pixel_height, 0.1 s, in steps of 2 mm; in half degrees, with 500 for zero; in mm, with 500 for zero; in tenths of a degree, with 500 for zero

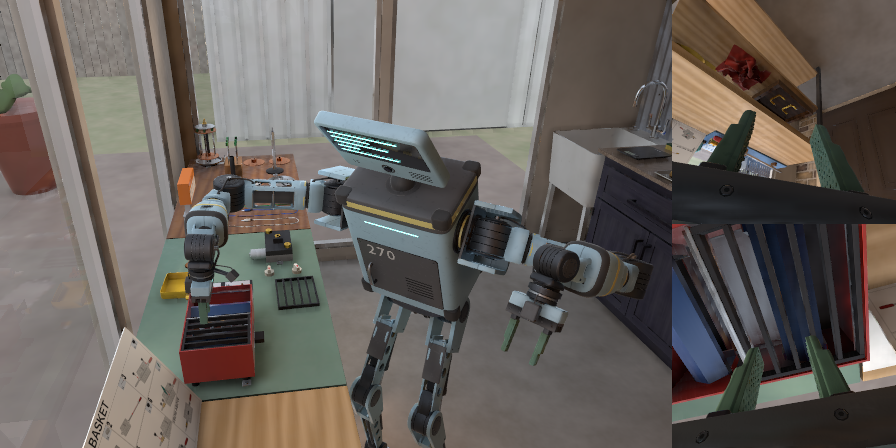R -365 858 1171, -5 100 -2, 12 -1 -99, 43. L 393 751 881, -35 87 -36, 71 0 -70, 54. Base. Camera 1840, 0 45 90, 100 0 0

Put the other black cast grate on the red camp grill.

R205313492500500500500 L520352544500500500500 B490523462
